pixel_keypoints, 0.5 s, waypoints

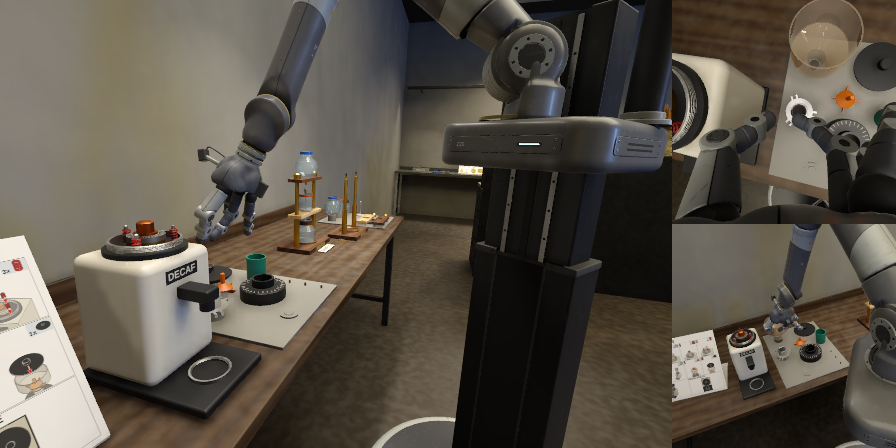R -271 17 734, -50 86 14, 17 -6 98, 21, tips 0 -23 176, 30 125 157, 0 21 178, -30 122 159. Base. Camera 388, 3 -98 -21

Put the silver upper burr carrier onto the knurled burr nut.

R415517574381581564385569567t500500500i500500500m500500500r500503497 B500500500
